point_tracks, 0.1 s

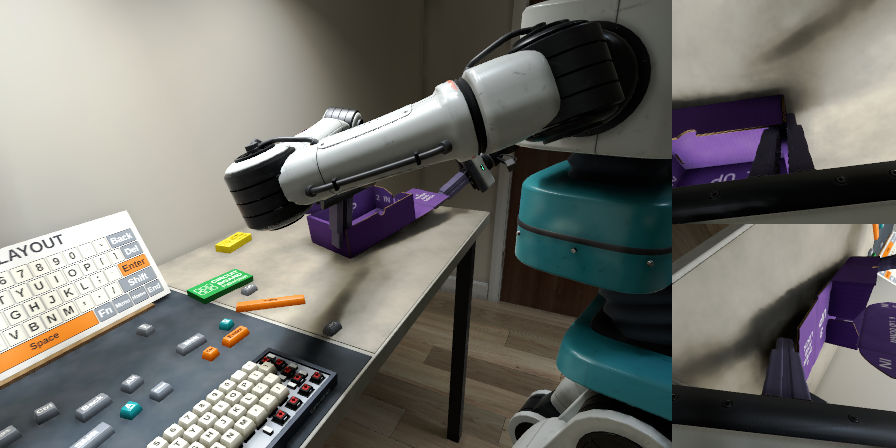R 265 -56 1118, -75 66 0, -59 -67 -44, 0. L 10 33 891, 0 80 60, -75 40 -53, 9. Base. Camera 367, -4 -94 -33
0: (467.2, 172.5, 1.118)
1: (435.6, 204.6, 1.122)
2: (431.9, 199.4, 1.113)
10: (340.2, 191.1, 0.819)
11: (334.6, 241.2, 0.883)
12: (344.6, 235.6, 0.899)
base: (0.000, 0.000, 0.000)

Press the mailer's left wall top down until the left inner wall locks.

0: (467.0, 172.8, 1.117)
1: (435.5, 205.2, 1.121)
2: (431.6, 199.8, 1.112)
10: (340.5, 193.0, 0.820)
11: (335.6, 242.7, 0.885)
12: (344.5, 237.6, 0.899)
